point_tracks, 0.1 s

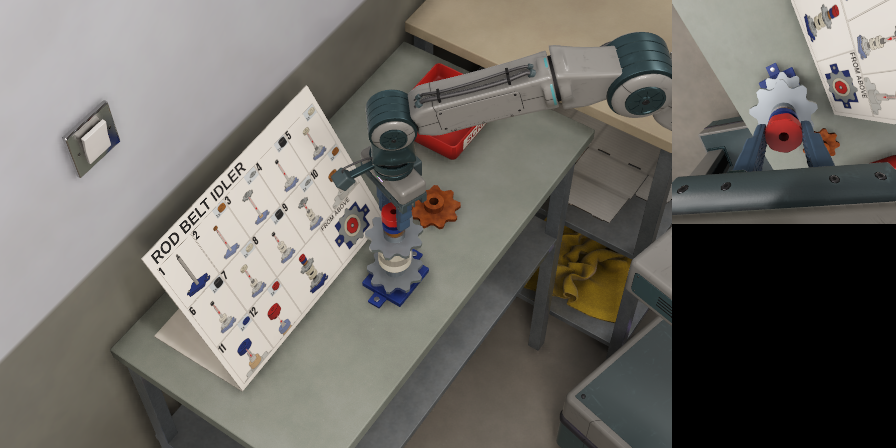R 94 -17 1797, 6 60 80, -56 -64 52, 38. Camera 1621, -6 -60 -80
0: (391.8, 164.7, 1.701)
1: (404.0, 224.0, 1.782)
2: (382.9, 201.0, 1.812)

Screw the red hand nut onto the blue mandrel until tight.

0: (391.9, 164.6, 1.701)
1: (401.8, 220.9, 1.785)
2: (385.3, 203.6, 1.808)
